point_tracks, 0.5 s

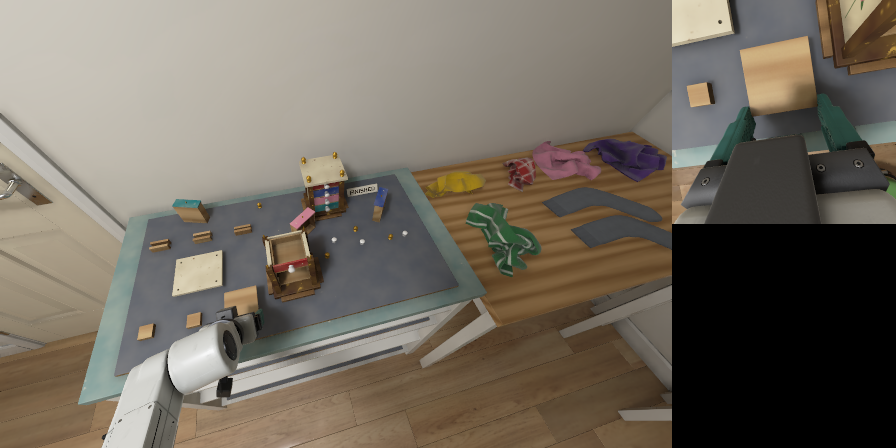R -220 225 607, -13 13 98, 97 -21 16, 77. Base. Camera 680, 0 -60 -80
0: (225.9, 334.7, 0.489)
1: (218.7, 325.6, 0.600)
2: (261.5, 314.5, 0.615)
base: (0.000, 0.000, 0.000)

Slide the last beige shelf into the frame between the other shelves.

0: (276.2, 353.1, 0.432)
1: (260.5, 338.6, 0.543)
2: (301.9, 327.3, 0.557)
